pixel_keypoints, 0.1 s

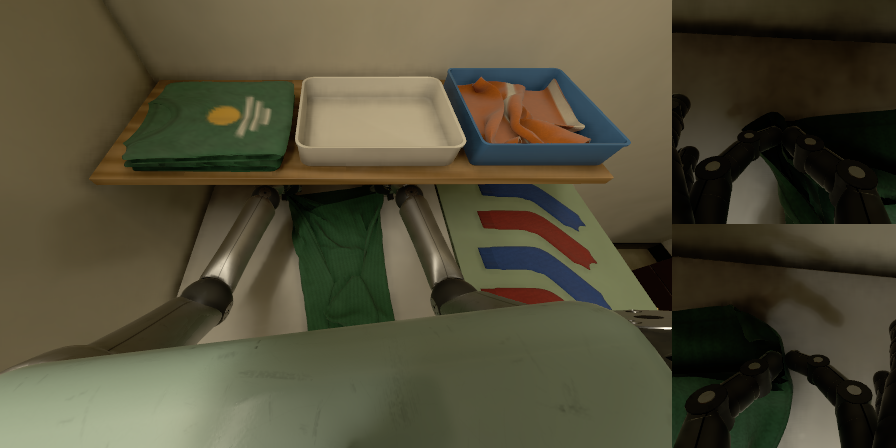R 175 -135 903, 0 1 100, 99 -17 1, 0, tips 0 -9 146, 23 85 142, 0 8 148, -23 81 144. L -177 -129 888, -7 1 100, 100 3 7, 0, tips 0 7 146, 23 -78 145, 0 -9 148, -23 -77 145. Base. Head -6 59. Camera 1511, 0 -52 -86

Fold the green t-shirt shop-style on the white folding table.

R551438500t500534476i500500500m500452460r500500500 L447440501455448501449448501t500465475i500500500m500549460r500500500 B500500500
